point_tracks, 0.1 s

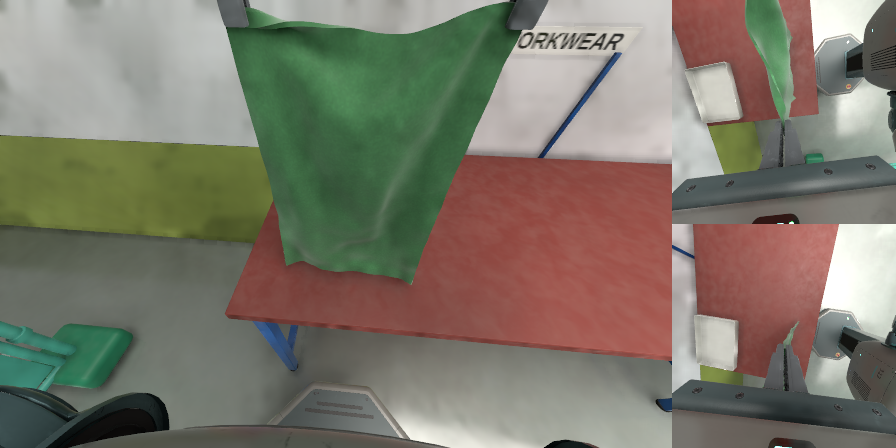R 182 -207 217, 1 59 81, -9 81 -59, 3. L -106 -226 236, 0 59 81, -10 80 -59, 4. Base. Head 5 47. Camera 521, 0 -68 -73
0: (672.3, -294.1, 0.120)
1: (517.8, 6.9, 0.224)
2: (527.3, 12.9, 0.210)
10: (164.2, -254.1, 0.139)
11: (230.4, 11.6, 0.229)
12: (238.7, 6.0, 0.243)
base: (0.000, 0.000, 0.000)
head: (0.085, 0.819)

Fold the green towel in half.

0: (673.3, -289.6, 0.120)
1: (518.6, 10.7, 0.223)
2: (528.5, 16.5, 0.209)
10: (162.9, -248.0, 0.140)
11: (229.4, 15.2, 0.228)
12: (237.6, 10.1, 0.242)
